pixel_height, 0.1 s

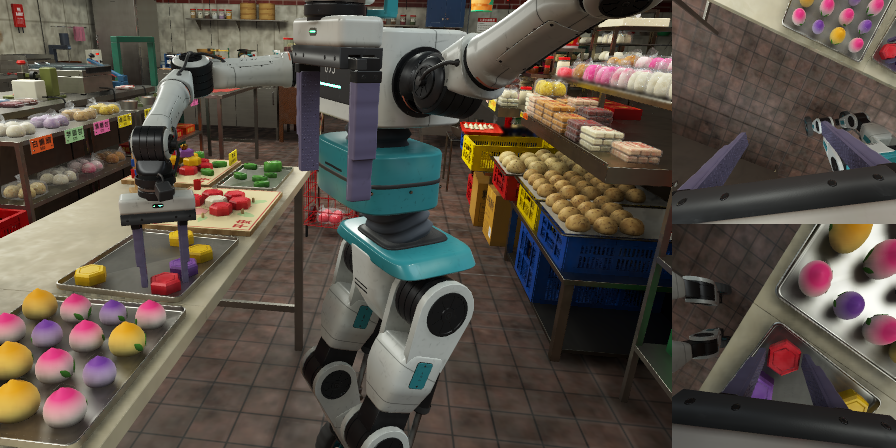R -319 439 902, 0 100 0, -95 0 -33, 62. L -2 144 576, 0 100 0, -42 0 91, 128. Base. Camera 467, 1 34 94, 100 -2 0

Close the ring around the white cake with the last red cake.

R164277028500500500497 L330173323 B500500500
